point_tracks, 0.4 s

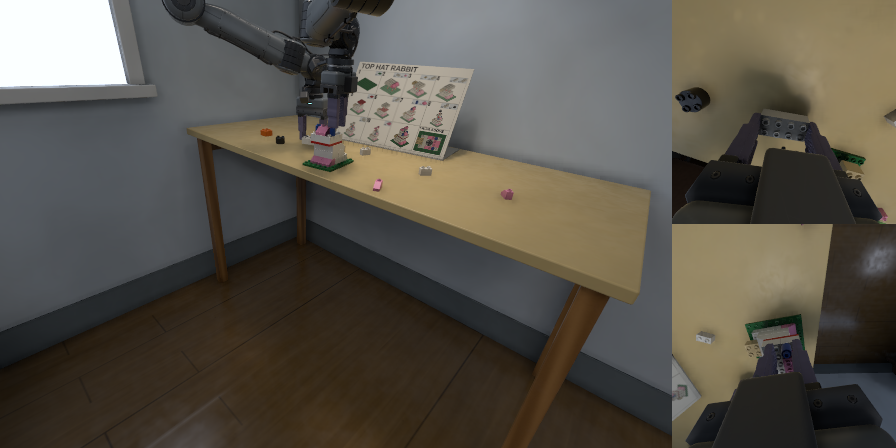R 2 -270 872, -5 89 46, -53 36 -77, 24. L -77 -286 1078, -4 89 46, 91 22 -34, 62. Base. Camera 1026, 5 -89 -46
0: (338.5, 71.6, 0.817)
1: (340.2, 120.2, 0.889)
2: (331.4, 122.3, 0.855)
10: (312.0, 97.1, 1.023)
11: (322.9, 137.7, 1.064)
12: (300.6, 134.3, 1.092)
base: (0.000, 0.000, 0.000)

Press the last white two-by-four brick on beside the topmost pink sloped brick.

0: (368.1, 72.6, 0.814)
1: (362.8, 120.1, 0.898)
2: (364.8, 124.8, 0.839)
10: (315.1, 81.0, 0.983)
11: (324.3, 123.7, 1.025)
12: (304.1, 120.7, 1.051)
